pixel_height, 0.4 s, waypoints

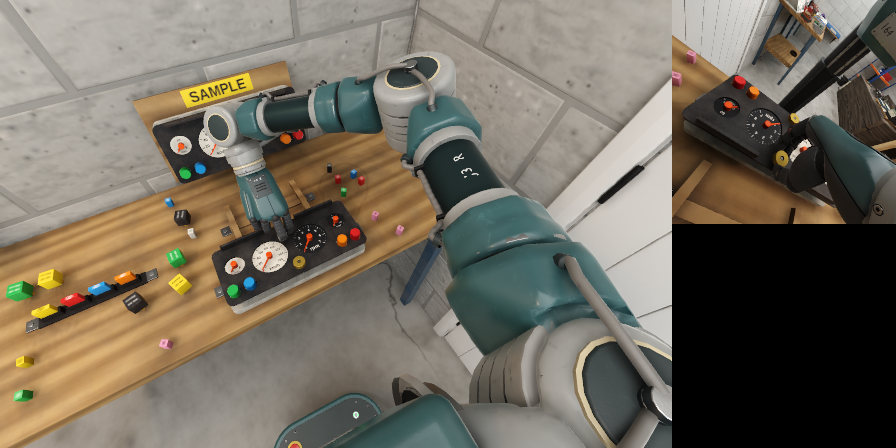R -120 524 359, 0 100 0, 47 0 -88, 18, tips 14 32 124, 24 64 125, 7 65 125, -10 40 59, -21 40 53. Base. Camera 589, 0 82 57, 100 0 0

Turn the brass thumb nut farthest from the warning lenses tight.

R280225064500600500485t503510497i498493498m500495498r500501498l500501498 B500500500
